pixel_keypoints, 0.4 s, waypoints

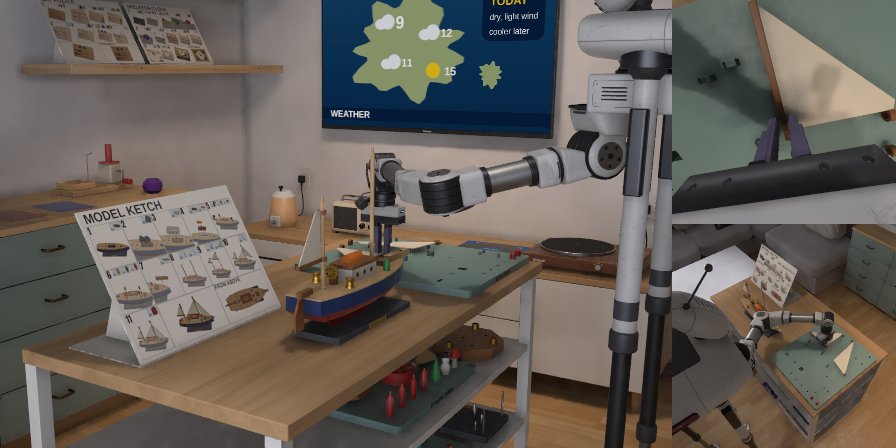R 124 67 2111, 0 98 19, -85 -10 52, 15. Base. Camera 521, 0 -98 -19

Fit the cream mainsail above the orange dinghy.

R546473500549540502542539499 B500500500
